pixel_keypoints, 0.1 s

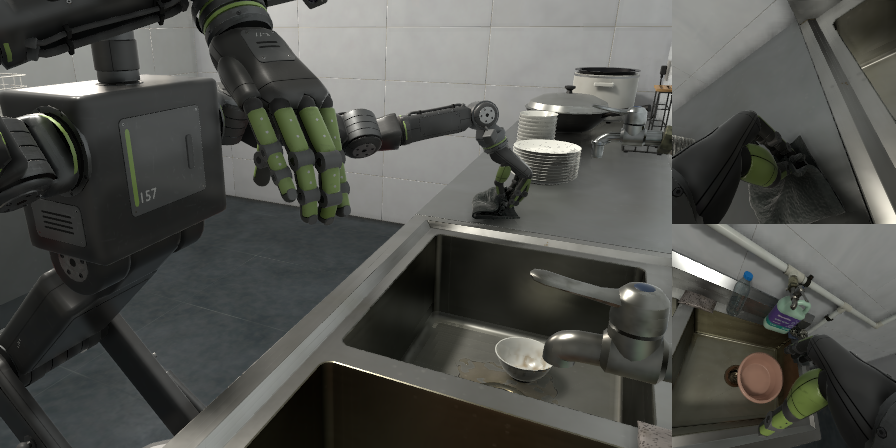R -36 -32 479, 1 93 36, 61 27 -74, 96, tips 15 -12 123, 21 106 124, 4 106 125, -13 107 122, -28 104 102. L 414 -51 1292, -11 92 38, -98 -17 13, 2, tips 10 -34 124, 22 -49 125, 4 -53 128, -13 -48 122, -27 -49 110. Camera 1248, -1 -93 -35

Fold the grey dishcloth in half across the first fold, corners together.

R454235500 L682393498669464496675465497t511455476i496525487m501518490r501501500l500500500
